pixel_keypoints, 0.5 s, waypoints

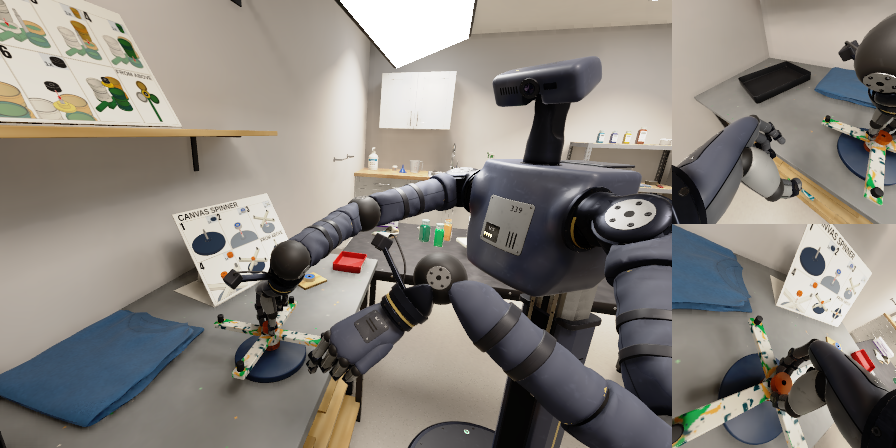R -153 228 711, -3 96 28, -48 -26 84, 29, tips 15 25 125, 24 67 126, 7 70 126, -10 40 66, -21 39 59. L -6 221 516, -32 71 63, 80 -15 58, 39, tips 15 -10 124, 15 -83 126, 6 -44 74, -10 -40 66, -22 -39 60. Camera 512, 2 -96 -28

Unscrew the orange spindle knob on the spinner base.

R432576500438652519429645483t503527491i498485495m499485494r500500496l501501497 L522641500508688498483707503i500500500m500500499r500500500l500500499
